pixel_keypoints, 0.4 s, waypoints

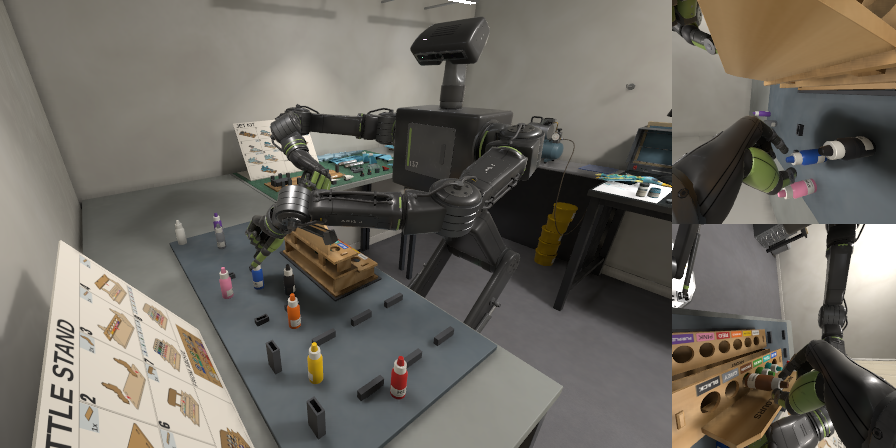R -63 -44 796, -17 97 -15, 95 12 -30, 6, tips 15 32 124, 16 60 125, 6 45 63, -10 42 56, -22 41 51. L -186 81 752, -56 77 29, 11 42 -90, 13, tips 14 -27 124, 15 -66 126, 6 -44 74, -10 -40 66, -22 -39 59. Base. Camera 1283, -1 -91 -42

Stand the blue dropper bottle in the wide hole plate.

R483409505471476503478477506t501511497i501490497m500500500r500500500l500500500 L447499507421561511421553502t501497500i500507499m500500500r500500499l501500499 B500500500
